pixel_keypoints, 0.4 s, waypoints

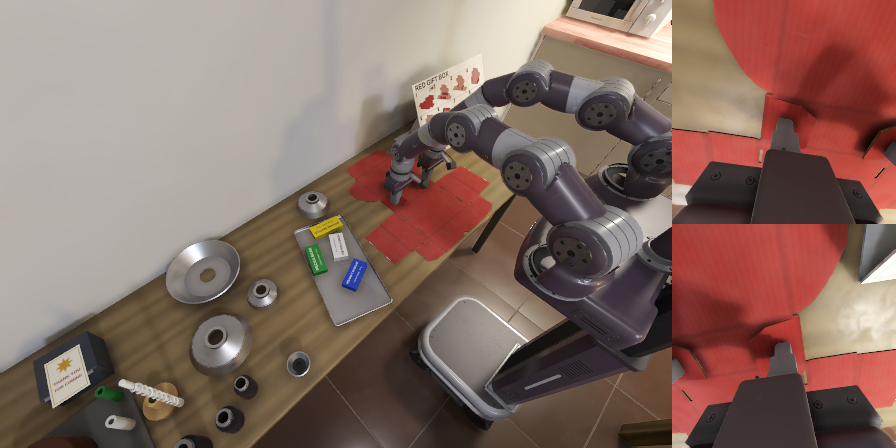R 343 -175 1166, 0 60 80, 76 -52 39, 0. L 214 -87 1105, 2 61 79, 76 -53 39, 0. Base. Camera 844, -1 -61 -79

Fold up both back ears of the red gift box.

R619373480608415480611412480 L558434418557470427551477422 B500500500
